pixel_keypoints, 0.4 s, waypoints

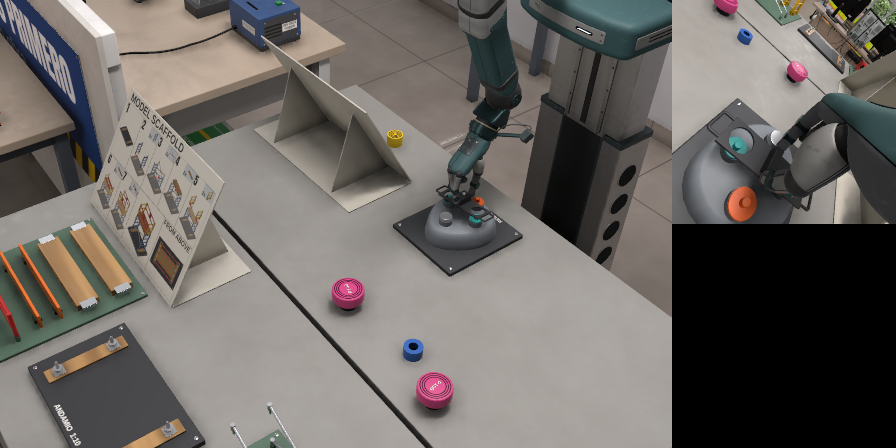R 281 -63 1840, 4 78 62, -80 40 -45, 18, tips 15 23 125, 15 67 126, 7 45 63. Base. Camera 1269, 0 -75 -66

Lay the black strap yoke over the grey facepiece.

R628400507628463505620470509t501512498i502488497m500500500 B500500500
